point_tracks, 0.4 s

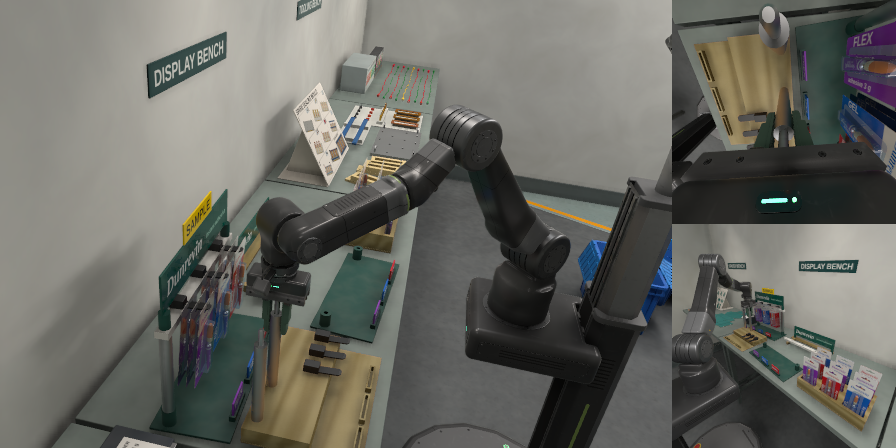R -115 195 1098, -10 88 47, -98 -18 12, 23. Base. Camera 880, 10 -88 -47
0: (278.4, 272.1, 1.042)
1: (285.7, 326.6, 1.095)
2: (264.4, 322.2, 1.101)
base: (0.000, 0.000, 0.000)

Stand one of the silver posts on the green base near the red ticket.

0: (278.9, 262.1, 1.032)
1: (280.5, 316.4, 1.086)
2: (270.4, 314.3, 1.089)
